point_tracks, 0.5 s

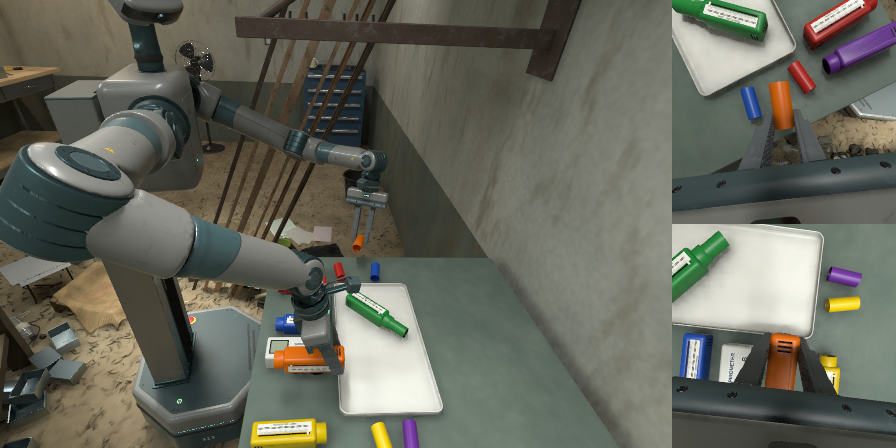R 1 292 728, 26 80 54, 1 56 -83, 39. L 82 51 1129, -14 96 24, -96 -20 21, 29. Camera 759, 4 -84 -54
0: (320.2, 322.3, 0.663)
1: (335.5, 346.2, 0.753)
2: (335.9, 370.5, 0.704)
10: (365.3, 203.3, 1.101)
11: (352.4, 236.6, 1.135)
12: (366.5, 239.6, 1.124)

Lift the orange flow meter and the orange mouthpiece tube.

0: (350.8, 276.6, 0.739)
1: (367.1, 304.4, 0.821)
2: (365.1, 320.9, 0.781)
10: (352.9, 199.6, 1.094)
11: (345.3, 236.1, 1.101)
12: (356.7, 236.4, 1.107)
